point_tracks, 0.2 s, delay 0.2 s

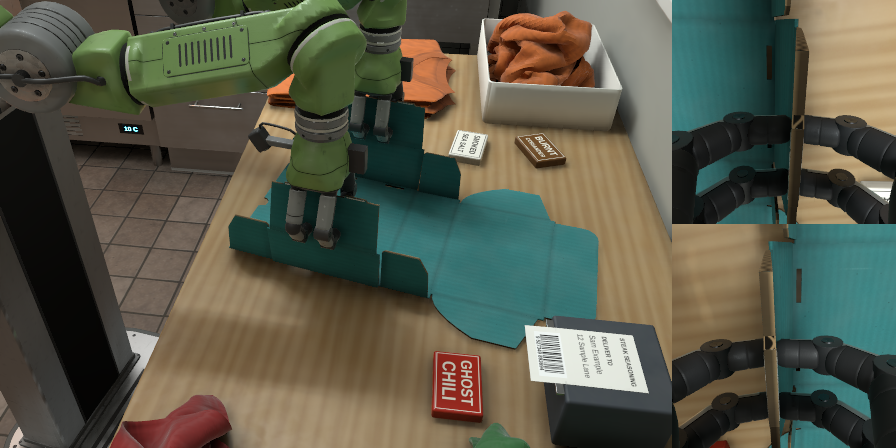R -15 11 830, 0 79 62, 31 -59 75, 0, tips 18 -13 129, 18 2 128, -18 2 128, -18 -13 128. L 62 -135 1013, 1 78 63, 32 -60 74, 0, tips 18 12 129, 18 -2 128, -18 -3 128, -18 13 128. Base. Camera 613, 0 -78 -63
0: (321.3, 150.8, 0.756)
1: (320.2, 236.6, 0.823)
2: (325.4, 227.2, 0.838)
3: (0.018, -0.013, 0.129)
4: (0.018, 0.002, 0.128)
5: (-0.018, 0.002, 0.128)
6: (-0.018, -0.013, 0.128)
10: (377.9, 63.9, 0.938)
11: (376.9, 132.8, 1.021)
12: (373.4, 139.3, 1.006)
13: (0.018, 0.012, 0.129)
14: (0.018, -0.002, 0.128)
15: (-0.018, -0.003, 0.128)
16: (-0.018, 0.013, 0.128)
base: (0.000, 0.000, 0.000)

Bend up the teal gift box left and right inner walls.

0: (322.9, 148.6, 0.760)
1: (321.6, 234.2, 0.826)
2: (326.8, 224.9, 0.841)
3: (0.018, -0.008, 0.127)
4: (0.018, -0.006, 0.122)
5: (-0.018, -0.009, 0.119)
6: (-0.018, -0.007, 0.127)
10: (377.3, 65.2, 0.934)
11: (376.1, 134.1, 1.017)
12: (372.6, 140.7, 1.002)
13: (0.018, 0.008, 0.125)
14: (0.018, 0.005, 0.122)
15: (-0.018, 0.006, 0.120)
16: (-0.018, 0.007, 0.126)
